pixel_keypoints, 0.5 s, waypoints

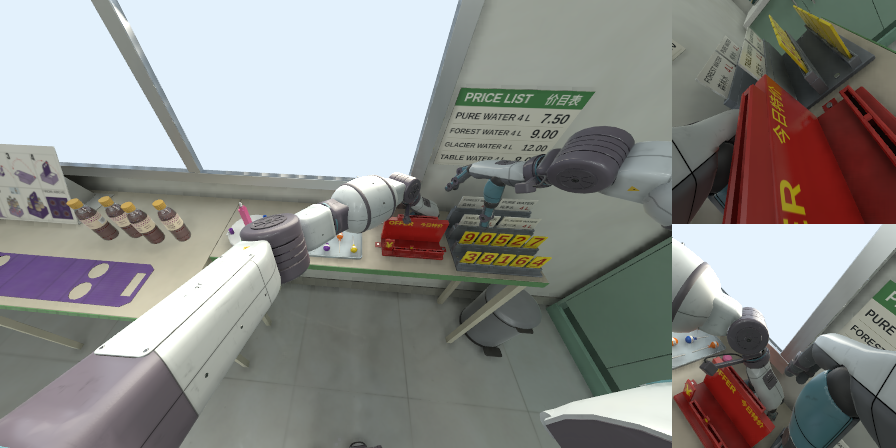R 360 -57 613, -3 60 80, -30 -77 57, 119, tips 21 -14 152, 30 130 154, 6 130 154. L 321 2 892, -2 47 88, -100 7 -6, 66, tips 21 1 154, 21 -115 155, 9 -54 93. Base. Camera 678, 0 -68 -74

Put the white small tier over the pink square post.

R654416502646497500615442502t500500500i500500500m500500500 L590475500572499500587498499t500477500i501522500m500500497 B500499500
